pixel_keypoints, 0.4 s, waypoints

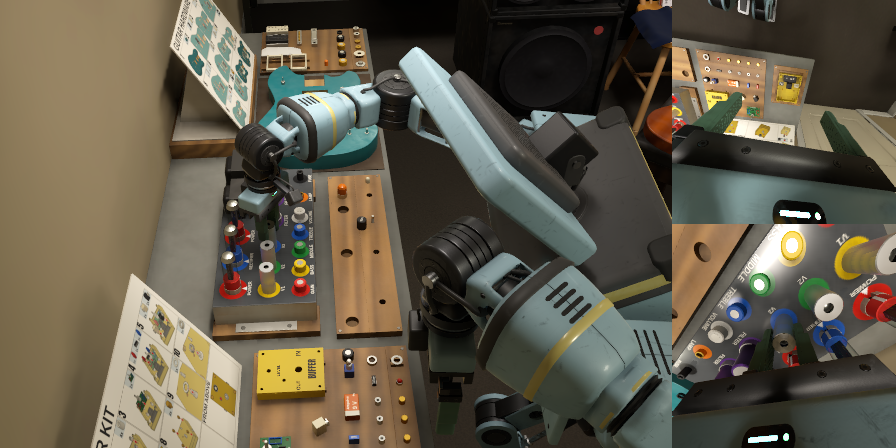R -137 12 1451, 2 74 67, -48 60 -65, 27. L 128 190 861, 2 74 67, -5 67 -74, 110. Base. Camera 1081, -2 -74 -67

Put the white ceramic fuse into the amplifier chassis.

R427439500440495503425520498 L612635500 B500500500
